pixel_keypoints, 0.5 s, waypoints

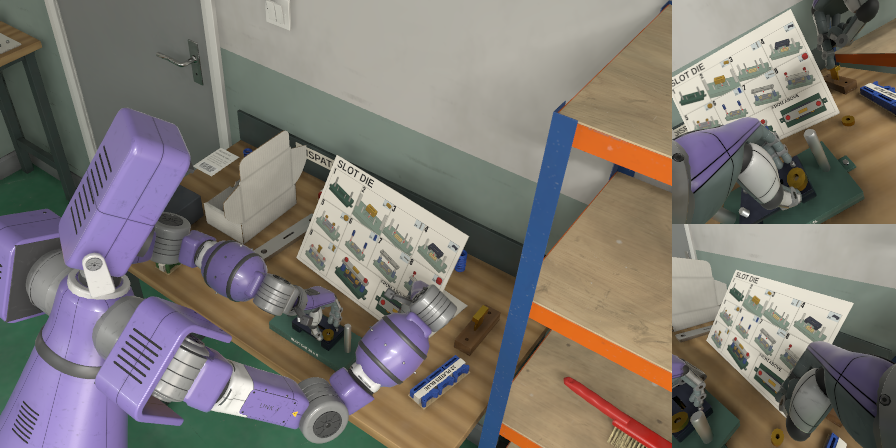R 145 196 1640, -36 56 74, 40 -63 67, 0, tips 21 44 80, 18 47 124, 6 43 74, -10 40 66. L -21 236 1721, 16 75 64, -62 58 -53, 36, tips 16 -18 125, 24 -69 126, 6 -69 125, -10 -40 66. Base. Camera 1398, -1 -74 -67

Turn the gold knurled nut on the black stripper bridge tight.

R589591500563637500566627500t500500500i500501500m500500500r500500500 L482618485484681487498661485t498493499i500502500r500500499 B500500500
